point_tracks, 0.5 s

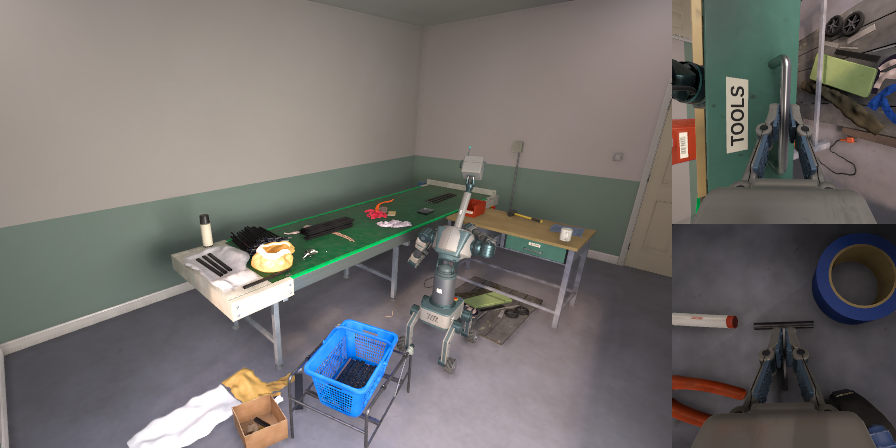R 1251 154 3239, 39 57 73, 80 19 -57, 5. L 1078 177 3114, 87 40 30, -39 92 -8, 11. Base. Camera 1236, -1 -94 -33
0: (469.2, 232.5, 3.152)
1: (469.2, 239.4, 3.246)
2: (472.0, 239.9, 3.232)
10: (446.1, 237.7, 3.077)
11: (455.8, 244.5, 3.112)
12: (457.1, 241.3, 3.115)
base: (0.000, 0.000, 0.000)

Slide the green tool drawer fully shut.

0: (469.2, 232.4, 3.152)
1: (468.2, 239.1, 3.251)
2: (473.1, 240.1, 3.226)
10: (446.0, 238.1, 3.079)
11: (455.9, 244.5, 3.114)
12: (456.8, 242.4, 3.116)
